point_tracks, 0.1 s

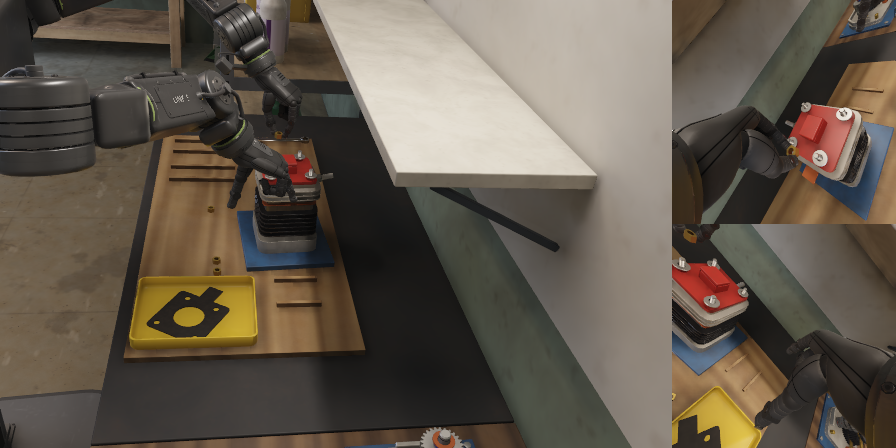R -116 -38 1015, -10 84 54, 94 -10 34, 61, tips 12 -10 103, 13 89 104, 5 37 62, -8 34 55, -18 33 50. L -106 -178 1221, -11 83 54, -95 -24 19, 3, tips 13 -28 104, 13 -49 105, 6 -38 53, -8 -35 47, -18 -35 43. Base. Camera 751, 10 -84 -54
0: (265.4, 129.8, 0.951)
1: (237.3, 201.2, 1.002)
2: (286.7, 196.6, 1.029)
3: (0.012, -0.010, 0.103)
4: (0.013, 0.089, 0.104)
5: (0.005, 0.037, 0.062)
6: (-0.008, 0.034, 0.055)
7: (-0.018, 0.033, 0.050)
10: (283.4, 69.5, 1.156)
11: (273.7, 128.7, 1.223)
12: (285.1, 131.3, 1.219)
13: (0.013, -0.028, 0.104)
14: (0.013, -0.049, 0.105)
15: (0.006, -0.038, 0.053)
16: (-0.008, -0.035, 0.047)
17: (-0.018, -0.035, 0.043)
base: (0.000, 0.000, 0.000)

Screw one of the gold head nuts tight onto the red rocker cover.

0: (265.6, 130.0, 0.951)
1: (237.4, 201.4, 1.001)
2: (286.8, 196.8, 1.029)
5: (0.005, 0.036, 0.062)
6: (-0.009, 0.034, 0.055)
7: (-0.018, 0.033, 0.049)
10: (303.4, 76.6, 1.159)
11: (294.2, 135.1, 1.227)
12: (303.5, 137.9, 1.221)
13: (0.015, -0.040, 0.100)
14: (0.015, -0.038, 0.101)
16: (-0.008, -0.034, 0.048)
